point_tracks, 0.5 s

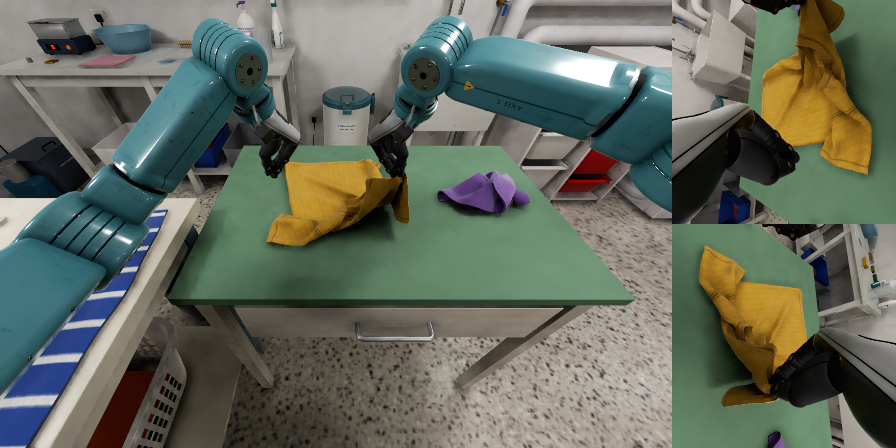R 123 -108 520, 37 65 66, -62 -36 70, 0, tips 14 41 124, 22 50 126, 4 47 125. L -129 -108 520, -38 65 66, -62 36 -70, 0, tips 12 -43 122, 22 -48 125, 4 -51 126. Base. Head 0 46. Camera 1282, 0 -70 -72
0: (380.5, 114.7, 0.440)
1: (399.6, 170.7, 0.513)
2: (391.9, 168.6, 0.527)
3: (0.014, 0.041, 0.124)
4: (0.022, 0.050, 0.126)
5: (0.004, 0.047, 0.125)
10: (286.0, 114.9, 0.440)
11: (267.2, 170.8, 0.513)
12: (275.0, 168.7, 0.527)
13: (0.012, -0.043, 0.122)
14: (0.022, -0.048, 0.125)
15: (0.004, -0.051, 0.126)
base: (0.000, 0.000, 0.000)
head: (0.001, 0.798)

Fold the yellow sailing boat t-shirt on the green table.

0: (380.4, 114.7, 0.440)
1: (399.7, 170.7, 0.512)
2: (391.9, 168.6, 0.527)
3: (0.019, 0.069, 0.110)
4: (0.019, 0.030, 0.116)
5: (0.005, 0.040, 0.120)
10: (275.4, 130.7, 0.448)
11: (257.0, 188.2, 0.514)
12: (283.1, 180.2, 0.551)
13: (0.013, -0.017, 0.124)
14: (0.024, -0.075, 0.128)
15: (0.004, -0.074, 0.126)
